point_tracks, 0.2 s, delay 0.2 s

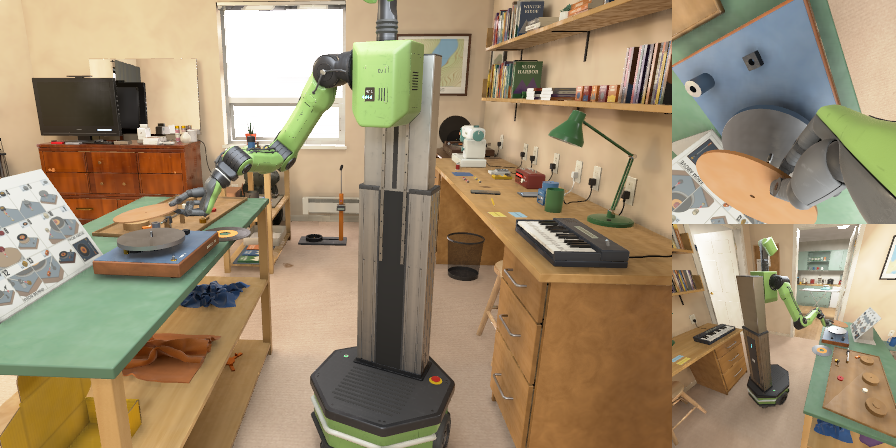R -458 -49 1321, -89 20 -41, 8 95 29, 0, tips 16 40 124, 16 54 125, 7 45 63, -10 43 56. Base. Camera 475, 0 -96 -27
0: (215.5, 198.1, 1.370)
1: (172.6, 202.2, 1.318)
2: (173.9, 209.0, 1.324)
3: (0.016, 0.040, 0.124)
4: (0.016, 0.054, 0.125)
5: (0.007, 0.045, 0.063)
6: (-0.010, 0.043, 0.056)
base: (0.000, 0.000, 0.000)

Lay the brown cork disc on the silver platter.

0: (216.8, 208.2, 1.396)
1: (175.6, 213.5, 1.334)
2: (176.8, 220.1, 1.340)
3: (0.018, 0.053, 0.119)
4: (0.018, 0.045, 0.122)
6: (-0.010, 0.042, 0.056)
